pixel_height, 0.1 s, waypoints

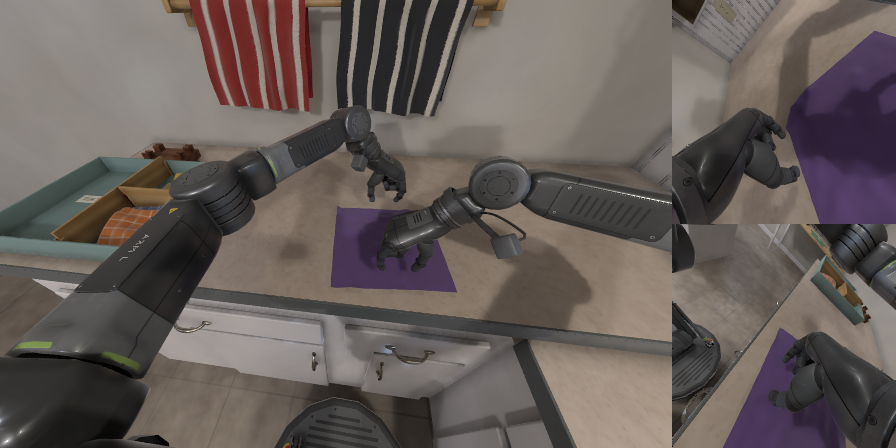R 125 376 266, 0 100 0, -100 0 6, 32, tips 15 14 125, 15 79 126, 6 43 74, -10 40 66, -22 39 59. L 131 376 492, 0 99 10, -100 0 3, 32, tips 15 -14 124, 15 -79 125, 6 -43 74, -10 -40 66, -22 -39 60. Base. Head 8 42. Camera 430, 0 69 72, 100 1 0

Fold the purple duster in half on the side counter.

R394273026500498500499t500500500i500500500m500500500r500500499l501500499 L383205026500502500499t500500500i500500500m500500500r500500500l500500500 B500499500 E502500
